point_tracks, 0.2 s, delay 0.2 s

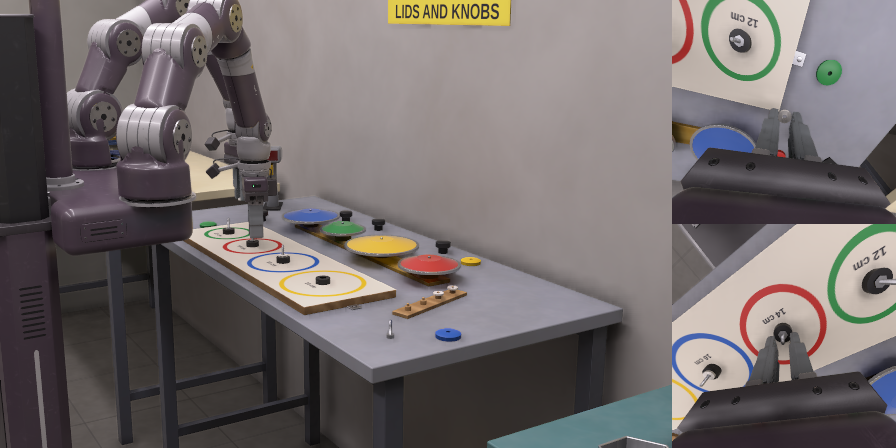R -173 15 1909, 1 97 23, -16 -23 96, 19. L -221 -71 2116, 1 97 24, -57 -19 80, 18. Base. Camera 512, -1 -97 -24
0: (253.5, 175.0, 1.881)
1: (255.7, 231.9, 1.890)
2: (254.4, 227.7, 1.928)
10: (240.9, 143.4, 2.087)
11: (238.6, 191.9, 2.131)
12: (246.3, 194.6, 2.100)
base: (0.000, 0.000, 0.000)

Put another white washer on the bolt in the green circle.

0: (254.8, 165.6, 1.866)
1: (257.1, 223.3, 1.873)
2: (255.5, 218.5, 1.916)
10: (240.4, 143.4, 2.085)
11: (238.7, 192.1, 2.127)
12: (245.4, 194.4, 2.101)
